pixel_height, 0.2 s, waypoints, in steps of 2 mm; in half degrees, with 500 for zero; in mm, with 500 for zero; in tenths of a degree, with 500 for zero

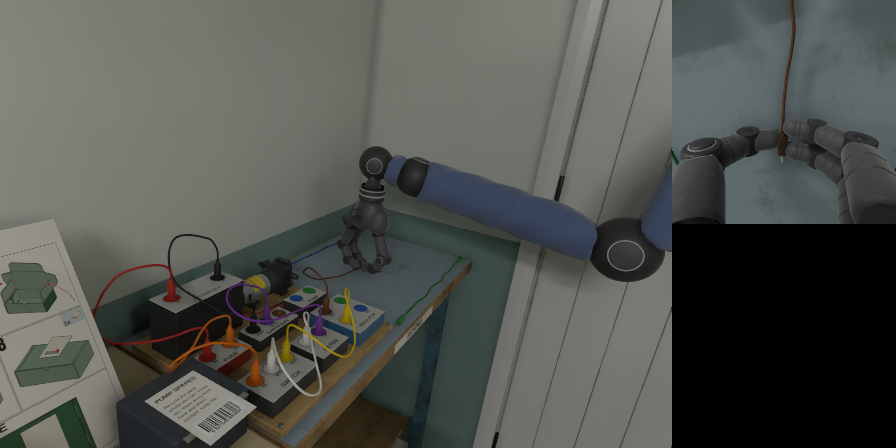R 103 464 1016, -2 100 1, -67 -2 75, 4, tips 0 -15 158, 15 8 160, -15 13 160. Base. Camera 1304, 3 33 94, 100 -8 0

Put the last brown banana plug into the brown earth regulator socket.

R365238462504517514496t500506497i500495497m500495498
